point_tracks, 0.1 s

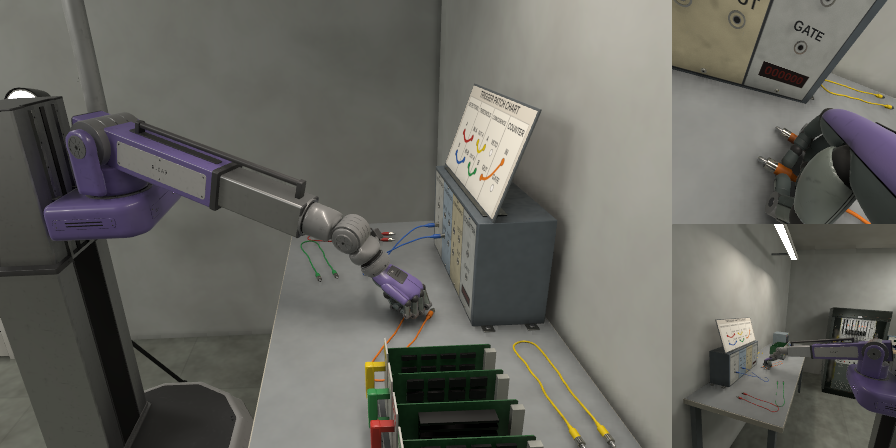R 162 199 1073, 13 85 51, 88 14 -46, 0, tips 17 35 104, 19 57 104, 6 36 87, -8 31 79, -18 32 70. Base. Camera 589, -5 -93 -37
0: (405.2, 269.5, 1.012)
1: (404.2, 312.1, 1.078)
2: (412.8, 314.2, 1.069)
3: (0.017, 0.035, 0.104)
4: (0.019, 0.057, 0.104)
5: (0.006, 0.036, 0.087)
6: (-0.008, 0.031, 0.079)
7: (-0.018, 0.032, 0.070)
base: (0.000, 0.000, 0.000)

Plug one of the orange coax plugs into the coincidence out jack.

0: (404.9, 270.9, 1.013)
1: (403.9, 313.3, 1.078)
2: (412.5, 315.4, 1.069)
3: (0.019, 0.048, 0.095)
4: (0.022, 0.045, 0.095)
5: (0.006, 0.035, 0.083)
6: (-0.008, 0.030, 0.075)
7: (-0.017, 0.031, 0.067)
